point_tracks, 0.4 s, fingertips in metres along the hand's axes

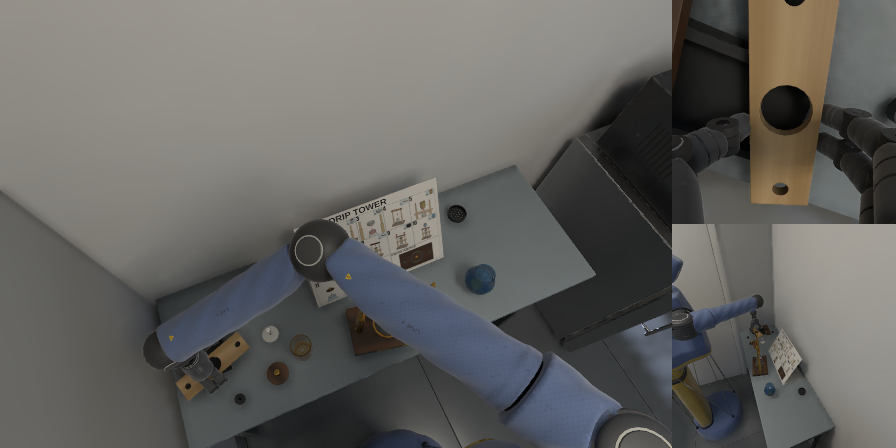R -376 425 1253, 1 46 89, 68 65 -34, 59, tips 0 -41 176, 15 41 178, -15 41 178. Base. Camera 1342, -1 -46 -89
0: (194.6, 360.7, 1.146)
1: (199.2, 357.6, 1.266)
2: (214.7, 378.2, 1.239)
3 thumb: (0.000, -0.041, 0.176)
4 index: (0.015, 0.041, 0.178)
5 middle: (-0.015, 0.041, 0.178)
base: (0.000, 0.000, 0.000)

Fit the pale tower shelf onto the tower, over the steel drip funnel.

0: (186.4, 355.8, 1.084)
1: (194.2, 355.0, 1.202)
2: (206.1, 373.0, 1.179)
3 thumb: (0.000, -0.016, 0.170)
4 index: (0.015, 0.020, 0.173)
5 middle: (-0.015, 0.020, 0.173)
